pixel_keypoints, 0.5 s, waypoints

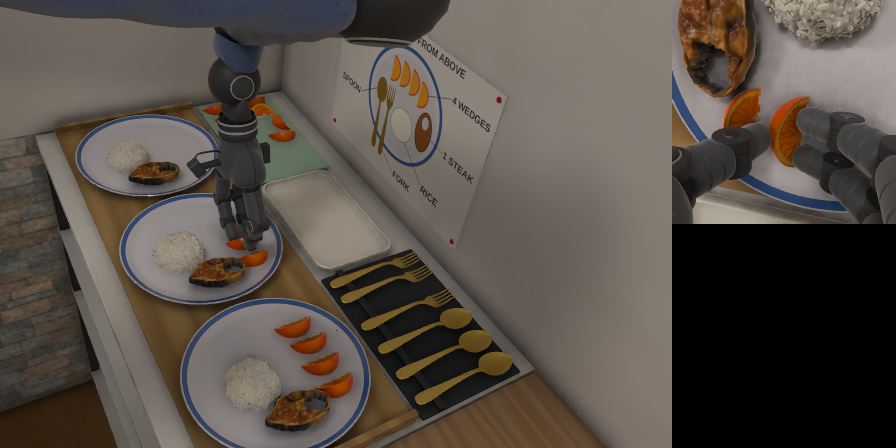R -152 15 1066, -1 86 52, -52 -45 73, 16, tips 0 -21 176, 15 18 178, -15 18 178. Base. Camera 771, 12 -74 -66

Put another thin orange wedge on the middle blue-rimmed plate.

R404415500414520497404503503t500496500i500504500m500506500 B500500500
